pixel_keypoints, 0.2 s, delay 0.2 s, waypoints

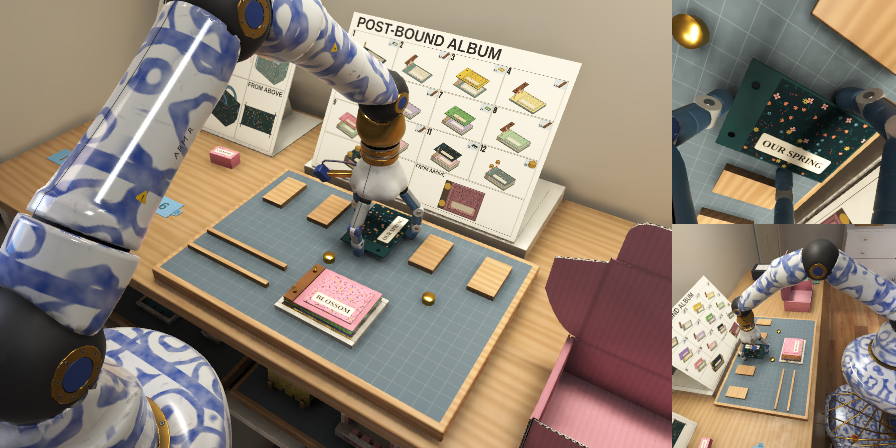R 68 11 967, 1 77 63, 56 -53 64, 97, tips 0 -55 146, 50 28 146, -50 29 146. Base. Camera 658, 0 -78 -63

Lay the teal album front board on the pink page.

R543421501523532506554487494t500508501i486492500m514492500 B500500500
